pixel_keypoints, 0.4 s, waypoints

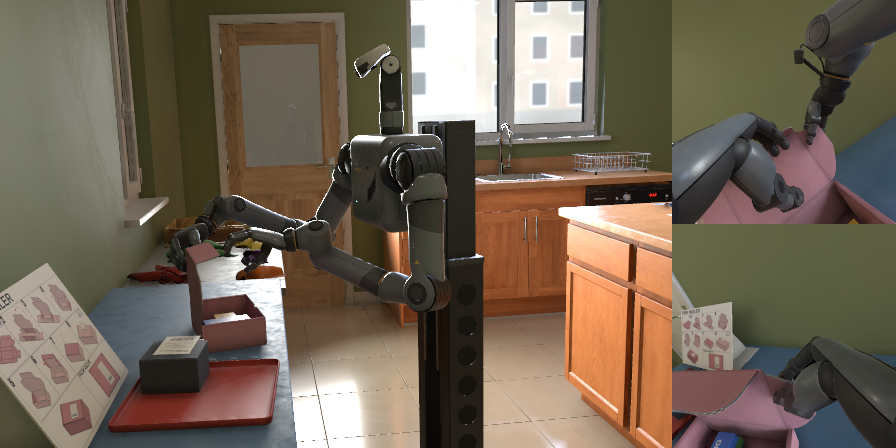R -408 101 1766, 20 75 -63, -97 8 -22, 0, tips 17 39 123, 24 52 125, 6 53 124, -13 53 121. L -259 94 1733, -70 70 10, 71 68 17, 55, tips 17 -11 124, 27 -82 125, 6 -83 124, -16 -83 121. Base. Camera 1351, -4 -99 -16

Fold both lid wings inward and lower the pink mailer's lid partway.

R348504500356553500346554499t500498500i500502500m500503500r500502500 L435530437416588453399574450t500489500i498513500m500512500r501512500
